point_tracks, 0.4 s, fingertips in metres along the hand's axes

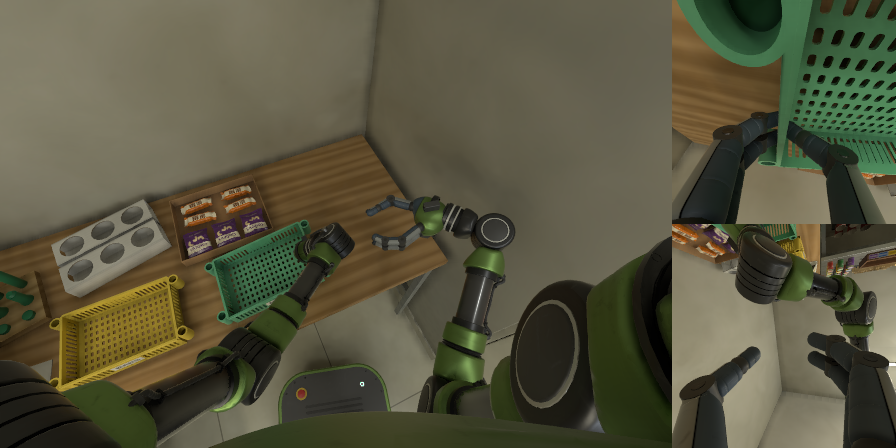R 89 3 669, -98 19 7, 13 85 -50, 52, tips 0 -35 146, 12 34 147, -12 34 147. L -89 72 983, -11 -1 99, -91 41 -10, 0, tips 0 6 144, 12 -7 146, -12 -7 146. Base. Camera 972, 0 -51 -86
0: (429.8, 213.9, 0.661)
1: (372.2, 210.7, 0.687)
2: (378.7, 238.7, 0.651)
3 thumb: (0.000, -0.035, 0.146)
4 index: (0.012, 0.034, 0.147)
5 middle: (-0.012, 0.034, 0.147)
10: (308.3, 248.5, 0.863)
11: (304.6, 246.5, 0.982)
12: (310.3, 243.9, 0.984)
13 thumb: (0.000, 0.006, 0.144)
14 index: (0.012, -0.007, 0.146)
15 middle: (-0.012, -0.007, 0.146)
base: (0.000, 0.000, 0.000)

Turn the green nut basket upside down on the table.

0: (429.6, 214.1, 0.661)
1: (371.9, 210.8, 0.687)
2: (378.4, 239.0, 0.651)
3 thumb: (0.000, -0.035, 0.145)
4 index: (0.012, 0.034, 0.146)
5 middle: (-0.012, 0.034, 0.146)
10: (281.4, 241.1, 0.769)
11: (294.6, 233.5, 0.887)
12: (299.9, 229.9, 0.882)
13 thumb: (0.000, -0.026, 0.119)
14 index: (0.012, 0.022, 0.128)
15 middle: (-0.012, 0.022, 0.129)
